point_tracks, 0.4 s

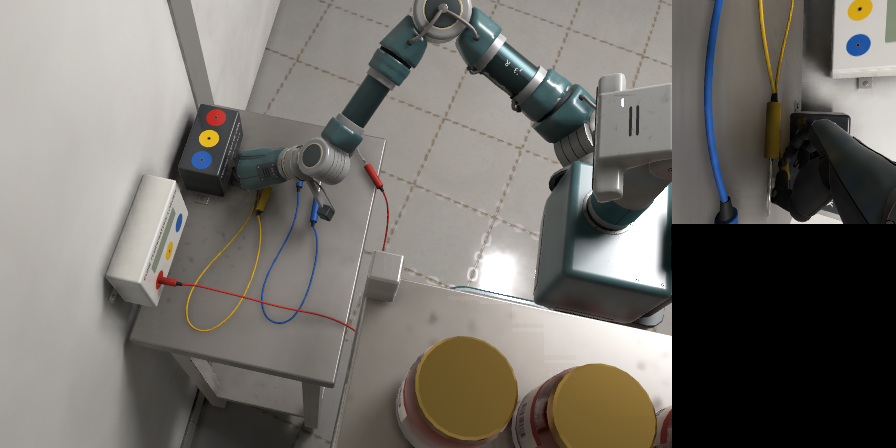R -171 -112 1371, -30 -27 91, -91 35 -20, 4, tips 17 33 107, 19 59 108, 7 44 74, -10 40 66, -21 39 59. Base. Camera 1211, 3 -41 -91
0: (262.3, 179.8, 1.262)
1: (255.6, 165.3, 1.374)
2: (244.6, 169.2, 1.369)
3: (0.017, 0.033, 0.107)
4: (0.019, 0.059, 0.108)
5: (0.007, 0.044, 0.074)
6: (-0.010, 0.040, 0.066)
7: (-0.021, 0.039, 0.059)
base: (0.000, 0.000, 0.000)

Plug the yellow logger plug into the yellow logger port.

0: (262.2, 179.8, 1.262)
1: (254.8, 165.5, 1.374)
2: (245.5, 168.9, 1.370)
3: (0.020, 0.049, 0.096)
4: (0.021, 0.042, 0.097)
5: (0.007, 0.044, 0.071)
6: (-0.010, 0.040, 0.063)
7: (-0.021, 0.040, 0.056)
